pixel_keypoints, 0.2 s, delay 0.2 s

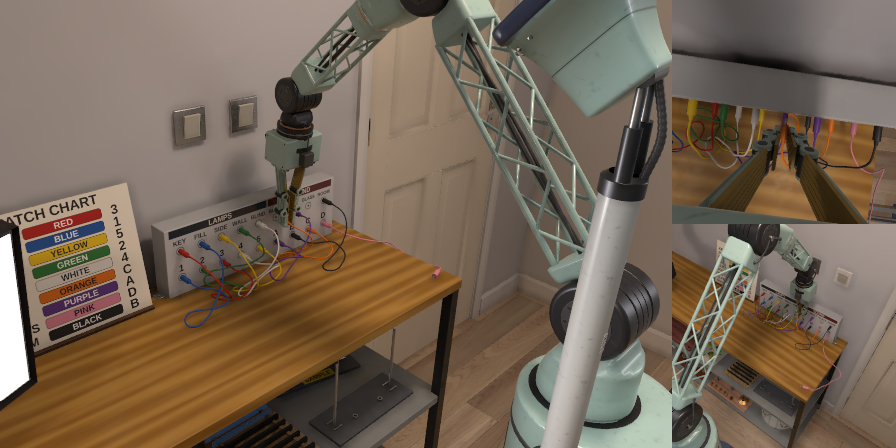R -131 -21 1697, -12 85 50, 70 -28 65, 12. Camera 849, 4 -90 -43

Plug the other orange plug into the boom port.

R456429498447489503452485498
